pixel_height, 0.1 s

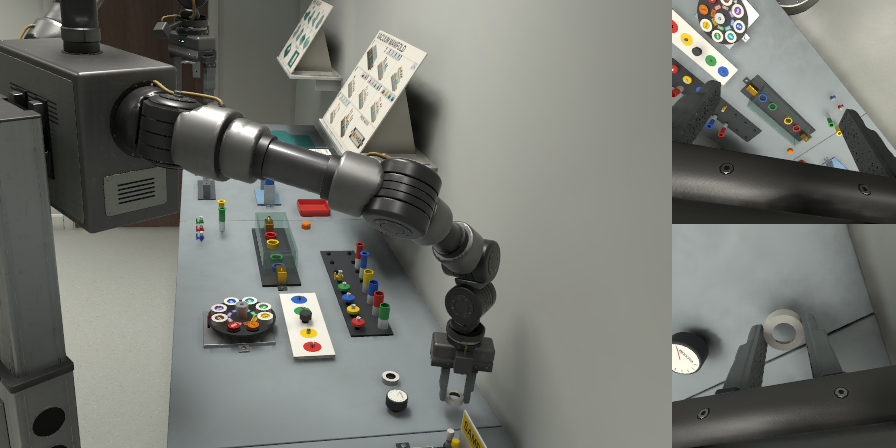R 282 764 1022, 1 100 0, 100 -1 -9, 34. L -288 305 1410, 0 100 0, -71 0 71, 110. Base. Camera 808, 3 39 92, 100 -7 0

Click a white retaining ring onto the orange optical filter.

R435372076500512500468 L191090503500500500500
